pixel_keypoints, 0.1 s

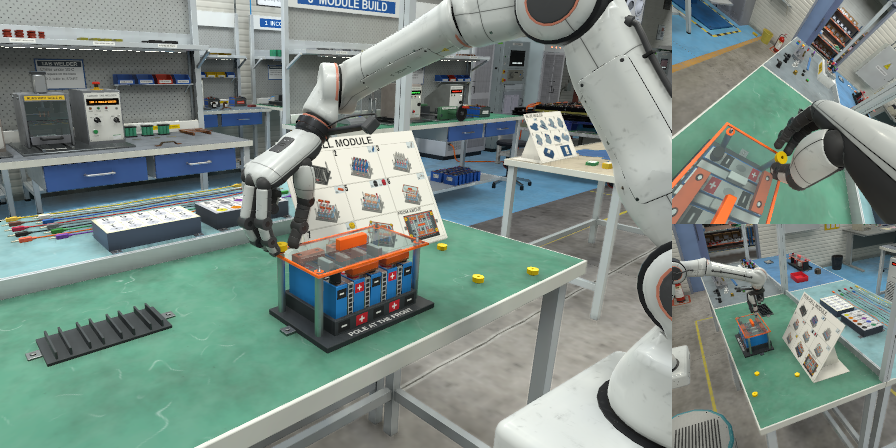R -95 29 875, -2 96 29, -79 16 -59, 24, tips 22 42 177, 34 88 179, 8 88 178, -14 57 94, -30 56 84. Base. Camera 438, 1 -95 -30

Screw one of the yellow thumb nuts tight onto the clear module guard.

R443424501453521500436527506t500505500i500493500m501495500r500500500l500500500 B500500500
